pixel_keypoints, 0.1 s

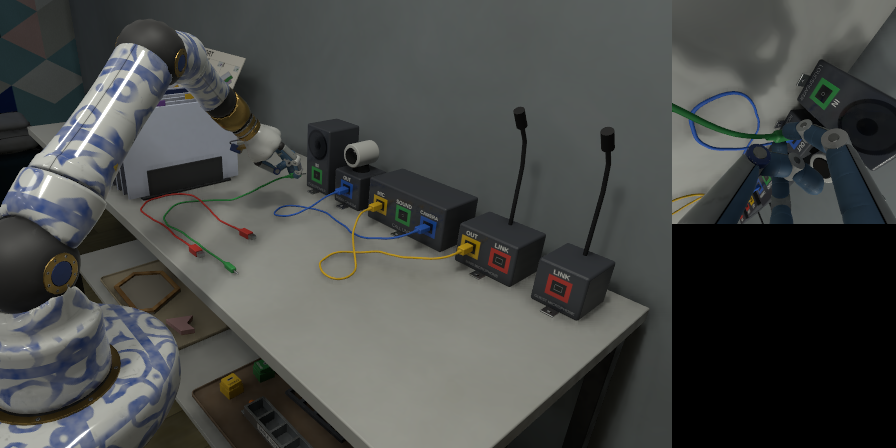R -100 -120 1223, 58 55 61, 64 -76 8, 17, tips 0 28 102, 11 0 143, -11 0 143. Base. Camera 513, 4 -90 -44

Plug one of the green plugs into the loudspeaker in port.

R431379525458431531465416533i479497487m522497487 B500500500
